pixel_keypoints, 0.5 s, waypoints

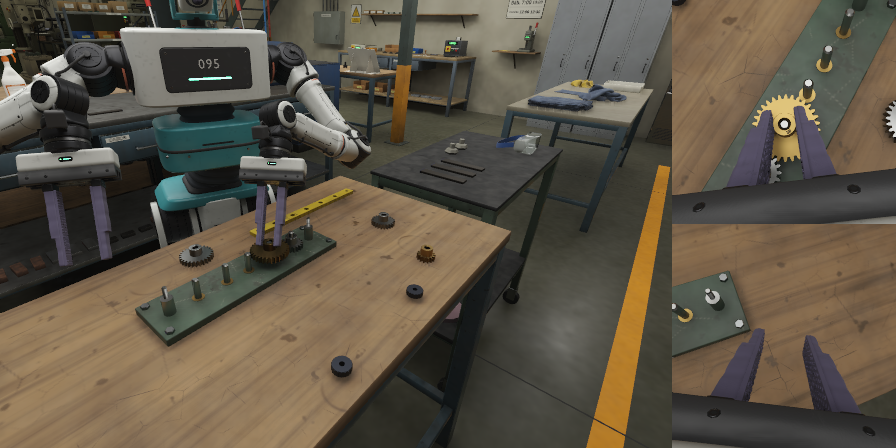R -401 50 590, 17 98 -3, -93 16 -33, 44. L -135 33 740, -5 99 -11, -100 -5 4, 23. Base. Camera 443, 2 -88 -48

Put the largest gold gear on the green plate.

R239436499 L437445509428531508438531510 B499500500
